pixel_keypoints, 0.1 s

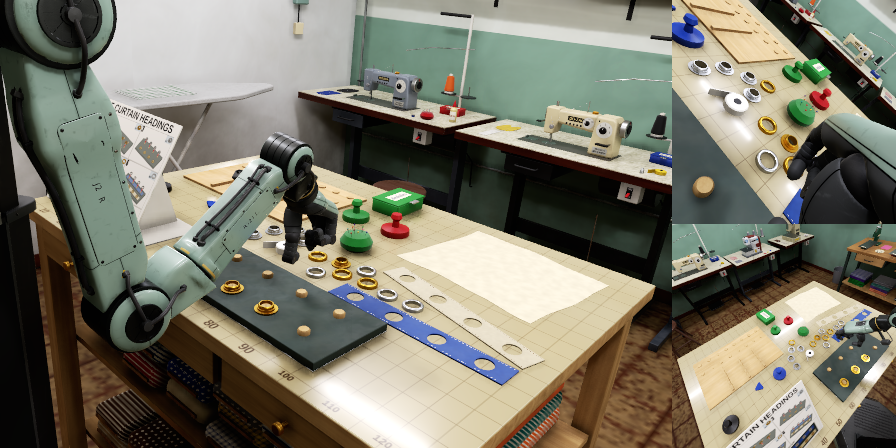R -63 64 1195, -8 93 36, 43 -30 85, 27, tips 22 24 129, 22 89 130, 8 53 89, -13 49 79. Base. Camera 595, 7 -92 -37

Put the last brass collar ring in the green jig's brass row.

R481453527469543526485532526t500501500i500499500m500500500r500500500 B500500500
